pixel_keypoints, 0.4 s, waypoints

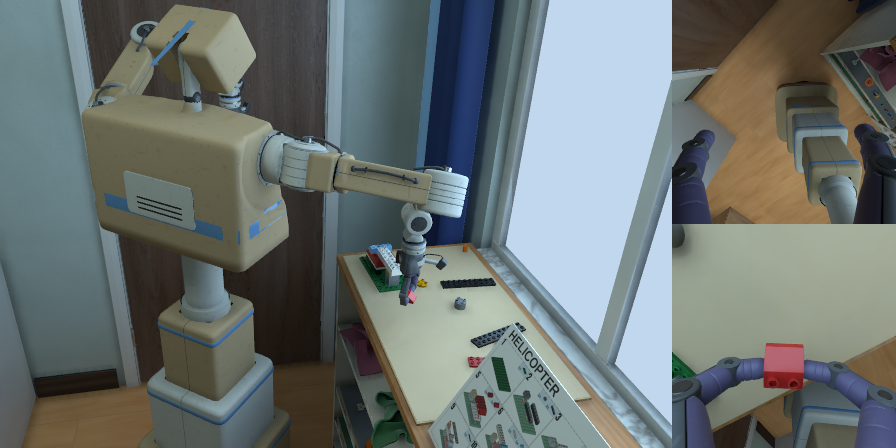R 186 194 1589, -3 89 46, -38 42 -83, 26, tips 0 -22 130, 0 21 130. L -308 -209 1835, -3 89 46, 89 24 -40, 126, tips 0 75 146, 0 -74 147. Base. Camera 1857, 3 -88 -46

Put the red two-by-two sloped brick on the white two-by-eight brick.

R569531530562584525567593534t500515492i500477487 L395336500417401500377387500 B500500500
